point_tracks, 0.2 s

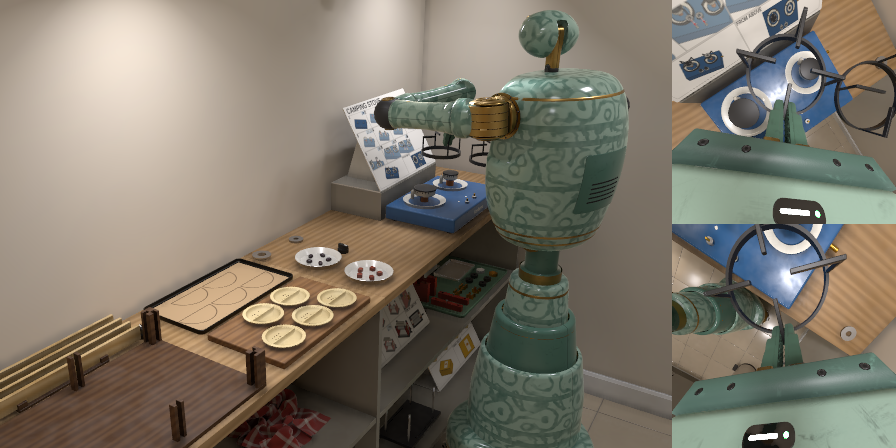R 613 -279 2432, -26 92 30, -21 -36 91, 5. L 372 -275 2309, -10 65 75, 98 -7 18, 4. Base. Camera 1706, 0 -93 -37
0: (521.3, 110.4, 2.395)
1: (511.3, 144.4, 2.421)
2: (508.2, 142.6, 2.443)
10: (454.7, 112.5, 2.219)
11: (450.1, 140.2, 2.311)
12: (443.1, 140.6, 2.307)
base: (0.000, 0.000, 0.000)

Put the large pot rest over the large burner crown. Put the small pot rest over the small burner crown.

0: (532.6, 110.9, 2.414)
1: (522.1, 144.4, 2.442)
2: (519.5, 142.9, 2.460)
10: (461.0, 110.8, 2.252)
11: (455.5, 138.0, 2.344)
12: (449.8, 138.3, 2.341)
